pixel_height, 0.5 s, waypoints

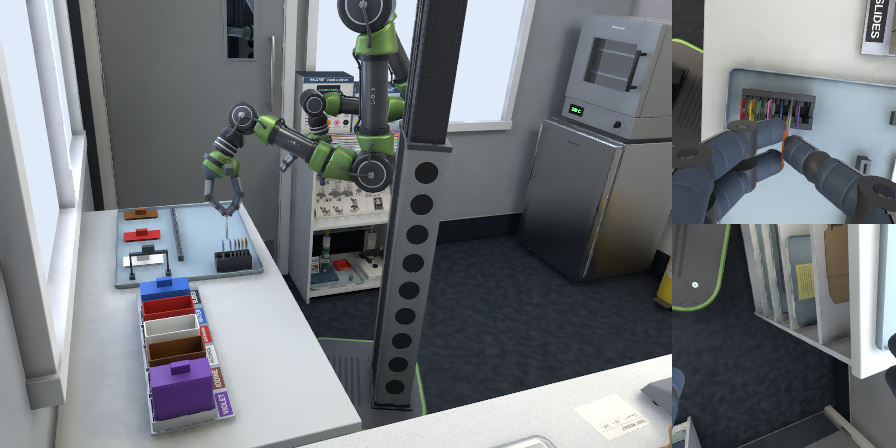R -64 617 1679, -35 92 -18, -87 -39 -29, 126, tips 0 -75 146, 12 74 147, -12 74 147. L -241 577 1271, 13 98 -17, -93 6 -35, 0, tips 0 6 144, 12 -7 146, -12 -6 146. Base. Camera 746, 3 43 90, 100 -7 0

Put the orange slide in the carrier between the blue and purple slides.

R303173128500500500500i500500500m500500500 L225224124502501495500t500486493i500511495m500511495 B500500500
